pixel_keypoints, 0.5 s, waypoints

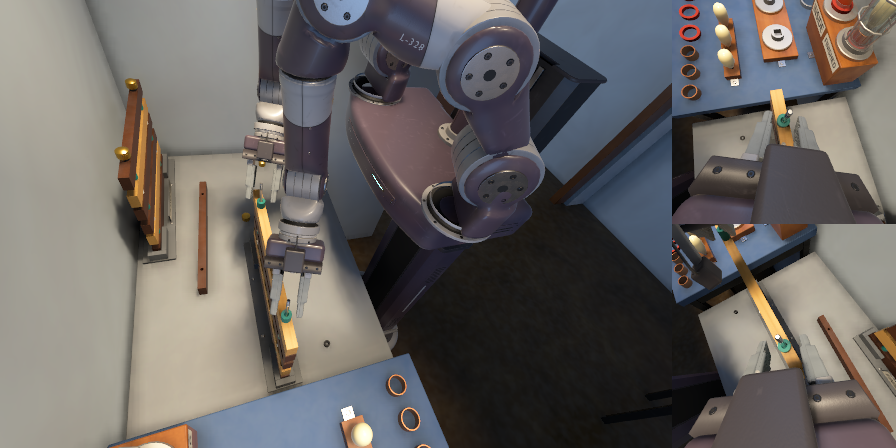R -166 -65 693, -17 97 16, -98 -15 -13, 43. L -85 145 545, -16 97 16, -98 -14 -11, 34. Base. Camera 1522, 19 -62 -76

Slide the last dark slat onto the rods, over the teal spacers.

R428343505431428533401415529 L476473444440569443471583437 B500500500
